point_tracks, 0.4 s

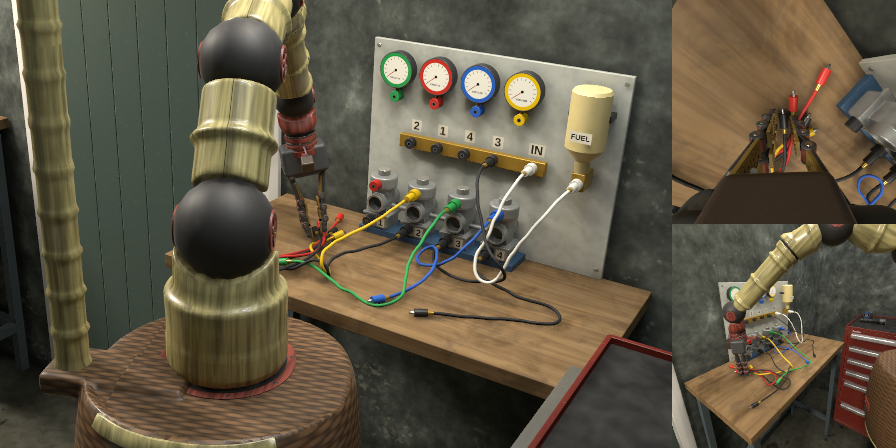R -45 -1 1825, 14 90 42, 97 -21 13, 20. Base. Camera 746, 3 -92 -39
0: (305.1, 169.9, 1.775)
1: (304.6, 224.7, 1.822)
2: (323.0, 220.7, 1.827)
base: (0.000, 0.000, 0.000)

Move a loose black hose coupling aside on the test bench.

0: (305.6, 171.5, 1.775)
1: (309.7, 225.2, 1.824)
2: (318.9, 223.2, 1.827)
